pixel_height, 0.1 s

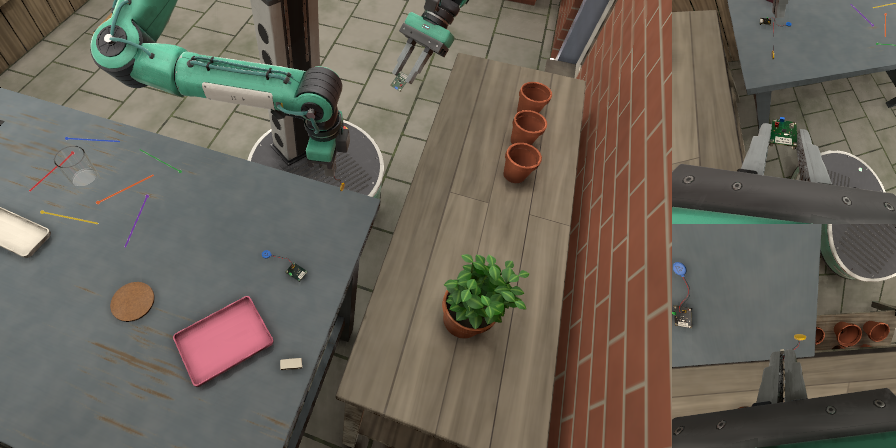R -11 740 626, 9 100 5, 21 -6 97, 3. L 158 688 865, -48 71 -51, -73 0 69, 29. Camera 902, 0 84 55, 100 0 0

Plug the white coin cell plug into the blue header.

R325176151493485498497 L403073214500500500490
